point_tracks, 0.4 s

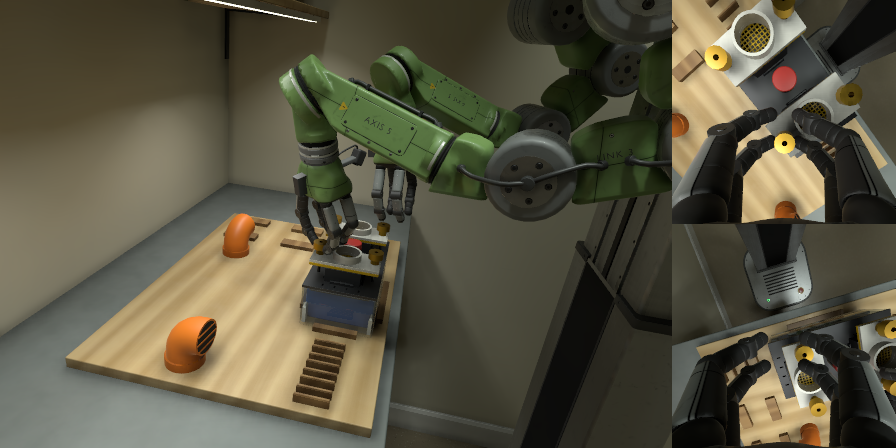R 115 -25 867, 3 96 27, -43 26 -87, 33, tips 18 -25 147, 18 25 147, -18 25 147, -18 -24 147. L -13 23 764, 8 83 55, 63 39 -67, 15, tips 18 16 147, 18 -15 146, -18 -16 146, -18 18 147. Base. Camera 473, 10 -92 -39
0: (394.7, 147.6, 0.834)
1: (398.4, 206.9, 0.890)
2: (389.8, 213.4, 0.844)
3: (0.018, -0.025, 0.147)
4: (0.018, 0.025, 0.147)
5: (-0.018, 0.025, 0.147)
6: (-0.018, -0.024, 0.147)
10: (320.6, 173.7, 0.698)
11: (334.1, 240.7, 0.752)
12: (321.3, 232.4, 0.776)
13: (0.018, 0.016, 0.147)
14: (0.018, -0.015, 0.146)
15: (-0.018, -0.016, 0.146)
16: (-0.018, 0.018, 0.147)
base: (0.000, 0.000, 0.000)

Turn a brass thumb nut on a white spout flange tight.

0: (394.3, 147.6, 0.835)
1: (398.2, 206.9, 0.891)
2: (389.4, 213.5, 0.844)
3: (0.018, -0.026, 0.147)
6: (-0.018, -0.025, 0.147)
10: (319.1, 172.5, 0.703)
11: (330.0, 244.4, 0.739)
12: (330.0, 234.5, 0.771)
14: (0.018, -0.016, 0.146)
15: (-0.018, 0.006, 0.137)
16: (-0.018, -0.004, 0.138)
